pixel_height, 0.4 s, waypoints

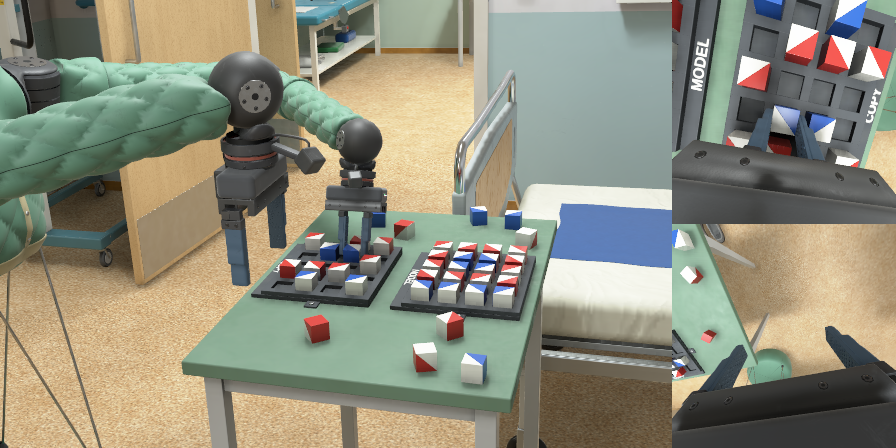R -117 425 1046, 0 100 0, -31 0 -95, 110. L -1 660 1636, -10 94 -33, -95 0 30, 31. Camera 695, -2 35 94, 100 5 0

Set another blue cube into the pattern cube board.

R259255270500500500500 L353249034500501500515
